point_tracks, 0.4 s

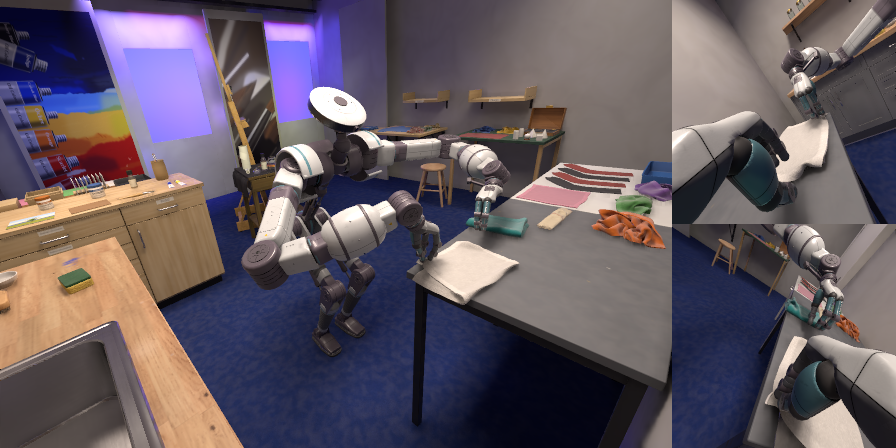R 306 112 1071, 10 91 41, 81 -31 49, 0, tips 18 50 153, 29 59 154, 6 73 153. L 553 6 1178, -14 99 4, 48 3 88, 38, tips 21 -29 153, 30 -87 154, 6 -87 154. Base. Camera 1407, -8 -91 -41
0: (423.3, 223.9, 1.022)
1: (420.8, 256.1, 1.066)
2: (424.6, 254.0, 1.076)
3: (0.018, 0.050, 0.153)
4: (0.029, 0.059, 0.154)
5: (0.006, 0.073, 0.153)
10: (484.1, 193.4, 1.173)
11: (479.6, 224.7, 1.203)
12: (478.7, 224.3, 1.152)
13: (0.021, -0.029, 0.153)
14: (0.030, -0.087, 0.154)
15: (0.006, -0.087, 0.154)
base: (0.000, 0.000, 0.000)

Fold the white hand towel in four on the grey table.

0: (423.8, 222.6, 1.016)
1: (421.2, 255.1, 1.060)
2: (425.1, 253.0, 1.070)
3: (0.023, 0.066, 0.147)
4: (0.029, 0.049, 0.150)
5: (0.006, 0.072, 0.152)
